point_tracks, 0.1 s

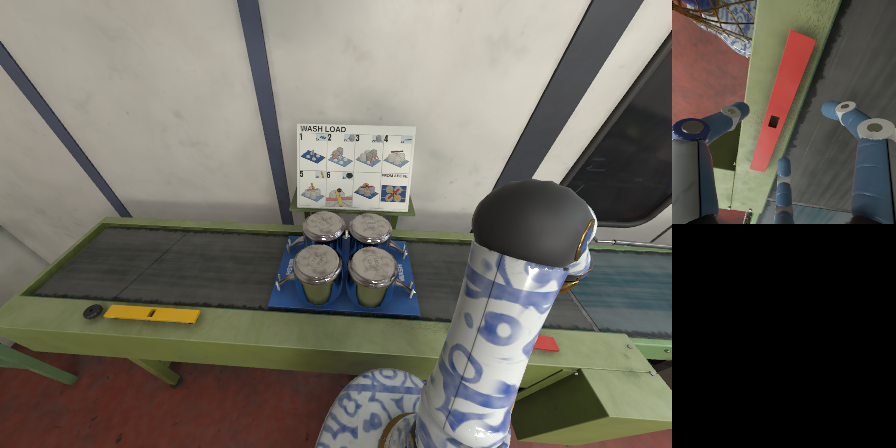R 434 255 632, -1 74 68, 32 -64 70, 92, tips 0 -52 147, 48 28 147, -47 28 147. Base. Camera 705, 0 -74 -68
0: (526.9, 296.5, 0.551)
1: (505.7, 342.3, 0.593)
2: (498.6, 302.3, 0.671)
3: (0.000, -0.052, 0.147)
4: (0.048, 0.028, 0.147)
5: (-0.047, 0.028, 0.147)
base: (0.000, 0.000, 0.000)

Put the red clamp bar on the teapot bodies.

0: (534.8, 302.5, 0.551)
1: (516.4, 347.7, 0.594)
2: (502.7, 307.4, 0.671)
3: (0.000, -0.053, 0.147)
4: (0.044, 0.025, 0.147)
5: (-0.045, 0.026, 0.147)
